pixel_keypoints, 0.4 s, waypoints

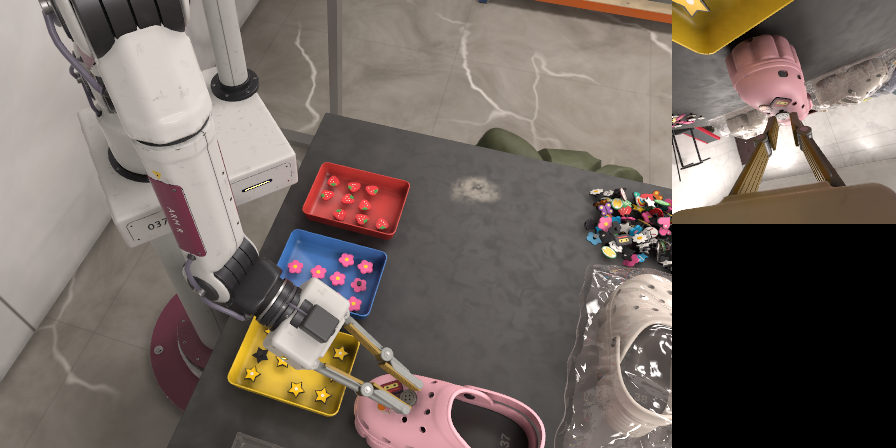R 83 212 715, 80 59 10, 52 -77 38, 21. Camera 829, -1 -58 -82

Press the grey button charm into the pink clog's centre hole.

R487664499558756506566734495
